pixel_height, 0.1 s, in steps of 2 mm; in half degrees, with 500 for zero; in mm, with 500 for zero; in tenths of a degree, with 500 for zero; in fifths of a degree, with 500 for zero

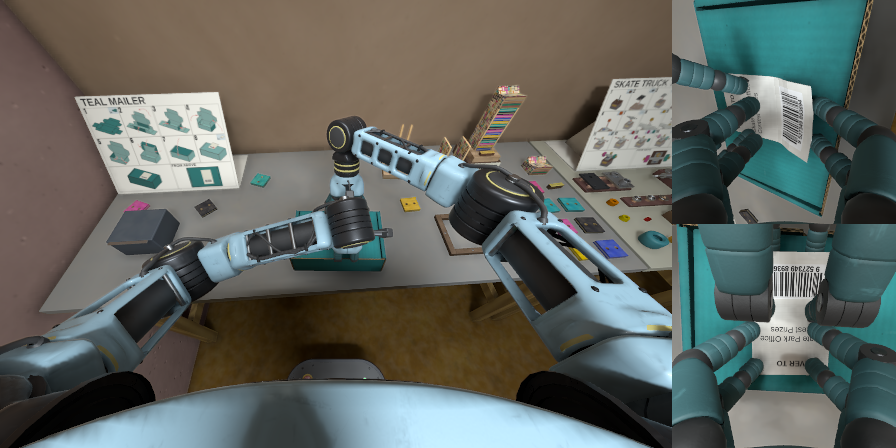R 28 487 364, 2 94 -33, -100 0 -5, 38, tips 19 -27 131, 19 27 131, -19 27 131, -19 -27 131. L 24 483 301, 1 90 44, -1 44 -90, 42, tips 19 30 132, 19 -28 131, -19 -28 132, -19 31 132. Base. Head 0 54. Camera 1406, 0 81 58, 100 0 0

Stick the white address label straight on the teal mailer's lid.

R345220455498500502501t500500500i500500500m500499500r500495502 L345240462500500500483t500491498i500511497m500511497r500487497 B500500500
